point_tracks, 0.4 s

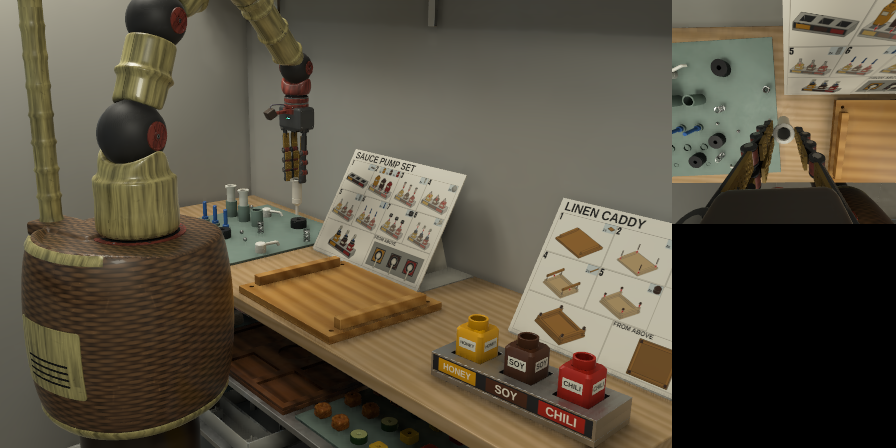R -103 -132 2062, -1 96 28, 63 22 -75, 33. Base. Camera 664, 0 -96 -28
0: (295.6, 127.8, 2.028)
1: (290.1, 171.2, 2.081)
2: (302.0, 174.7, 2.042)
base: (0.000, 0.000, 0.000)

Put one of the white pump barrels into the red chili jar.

0: (314.3, 130.5, 1.941)
1: (308.9, 176.1, 1.992)
2: (320.0, 179.4, 1.955)
